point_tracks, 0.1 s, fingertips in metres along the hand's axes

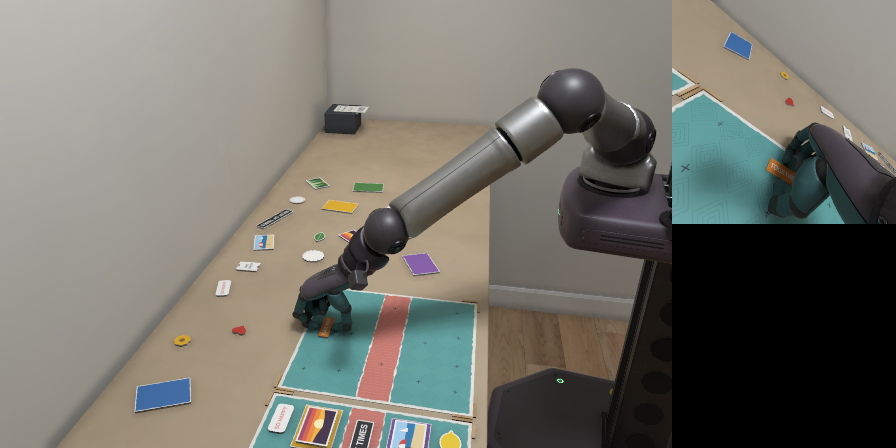R -26 194 1091, 2 90 44, -97 -9 21, 17, tips 16 20 109, 18 58 108, 6 45 63, -10 43 56, -22 42 51. Base. Camera 1439, -2 -90 -45
0: (318.5, 272.6, 1.037)
1: (330.4, 330.4, 1.087)
2: (310.9, 327.9, 1.095)
3 thumb: (0.016, 0.020, 0.109)
4 index: (0.018, 0.058, 0.108)
5 middle: (0.006, 0.045, 0.063)
6 ring: (-0.010, 0.043, 0.056)
7 little: (-0.022, 0.042, 0.051)
base: (0.000, 0.000, 0.000)

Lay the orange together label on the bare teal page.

0: (318.5, 272.7, 1.038)
1: (329.9, 330.4, 1.087)
2: (311.2, 328.0, 1.095)
3 thumb: (0.017, 0.025, 0.108)
4 index: (0.017, 0.064, 0.108)
5 middle: (0.006, 0.044, 0.068)
6 ring: (-0.010, 0.042, 0.058)
7 little: (-0.022, 0.041, 0.052)
